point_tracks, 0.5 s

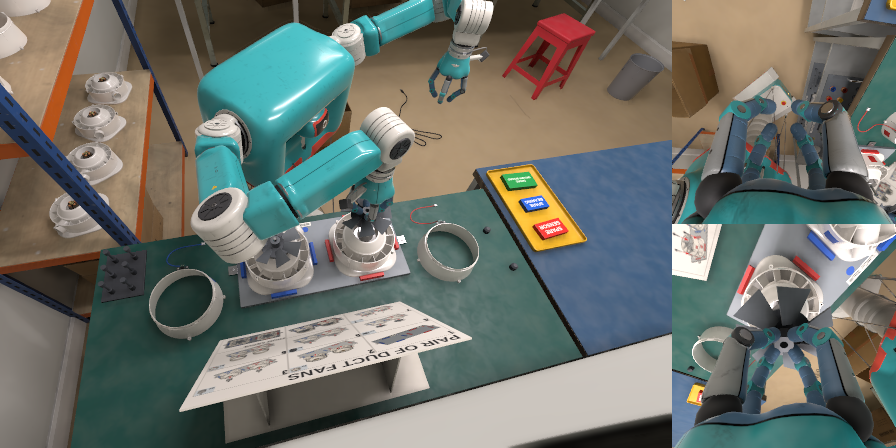R 69 -30 718, -7 53 84, -5 -85 53, 17, tips 0 -15 123, 15 0 122, 0 16 123, -15 0 123. L 309 -372 955, -6 54 84, 91 38 -18, 27, tips 0 20 123, 21 0 123, 0 -20 123, -20 0 123. Base. Camera 764, 6 -54 -84
0: (375.9, 172.6, 0.617)
1: (367.3, 216.1, 0.708)
2: (365.6, 202.1, 0.728)
3: (0.000, -0.015, 0.123)
4: (0.015, 0.000, 0.122)
5: (0.000, 0.016, 0.123)
6: (-0.015, 0.000, 0.123)
10: (457.2, 54.4, 0.854)
11: (449.6, 97.3, 0.950)
12: (433.9, 92.1, 0.959)
13: (0.000, 0.020, 0.123)
14: (0.021, 0.000, 0.123)
15: (0.000, -0.020, 0.123)
16: (-0.020, 0.000, 0.123)
base: (0.000, 0.000, 0.000)

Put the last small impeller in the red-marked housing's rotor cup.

0: (378.6, 176.0, 0.634)
1: (369.8, 215.1, 0.730)
2: (368.8, 206.9, 0.741)
3: (0.000, -0.008, 0.119)
4: (0.006, -0.001, 0.118)
5: (0.000, 0.006, 0.119)
6: (-0.006, -0.001, 0.119)
10: (457.2, 54.4, 0.854)
11: (449.6, 97.3, 0.950)
12: (433.8, 92.1, 0.959)
13: (0.000, 0.021, 0.123)
15: (0.000, -0.021, 0.123)
16: (-0.021, 0.000, 0.123)
